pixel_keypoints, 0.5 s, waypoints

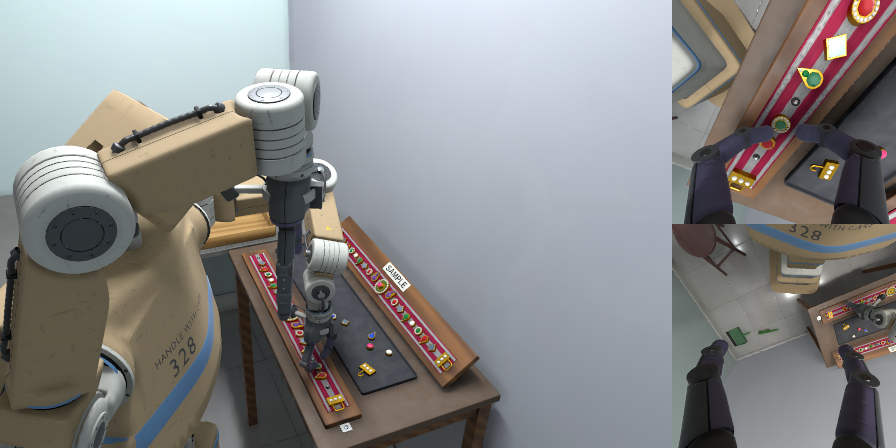R -60 66 716, -2 87 48, 4 -48 87, 126, tips 0 -74 146, 0 74 147. L -41 334 1283, -2 87 49, 53 -41 74, 22, tips 0 20 128, 0 -19 129. Base. Camera 947, 2 -87 -49

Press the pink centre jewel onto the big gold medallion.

R453452500 L529615554533664552521680551t500501501i500498502 B500500500
